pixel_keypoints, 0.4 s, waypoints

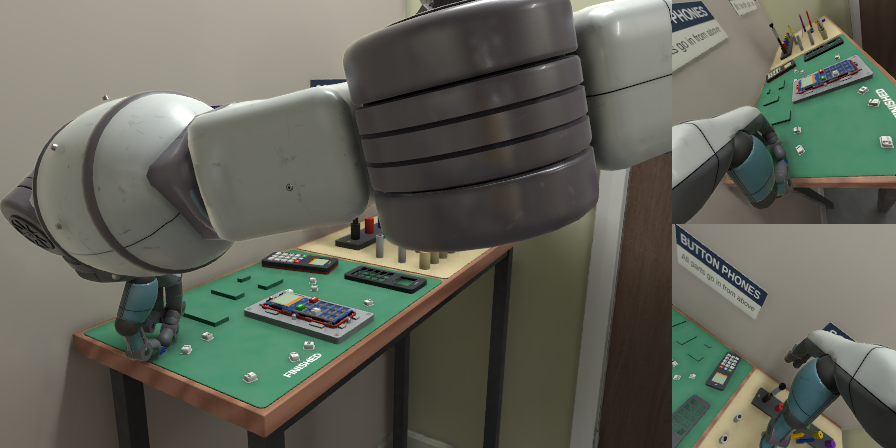R 80 -189 1068, 1 97 25, -87 -12 47, 119, tips 21 -14 152, 30 130 154, 6 130 155. L -233 165 733, 1 97 25, -18 25 -95, 0, tips 24 -45 134, 27 -71 136, 9 -54 93. Camera 1146, -1 -97 -25

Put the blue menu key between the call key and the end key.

R542251500 L312555500316693497325680502t501496498i501505498m500500497
